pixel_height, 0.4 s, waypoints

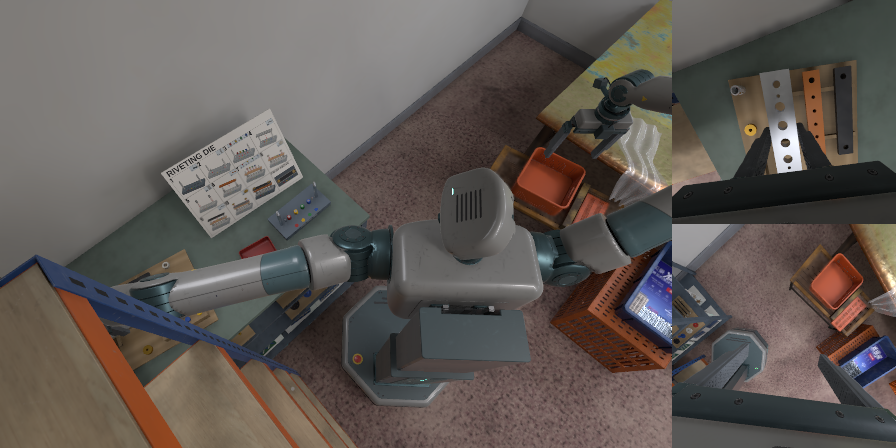R 684 939 658, 0 100 0, 100 0 -4, 128. L -700 1154 194, 0 100 -1, -53 0 85, 46. Base. Camera 1253, -3 91 42, 100 3 0

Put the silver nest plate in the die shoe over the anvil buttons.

R571152314500500500500 L125314123500500500490
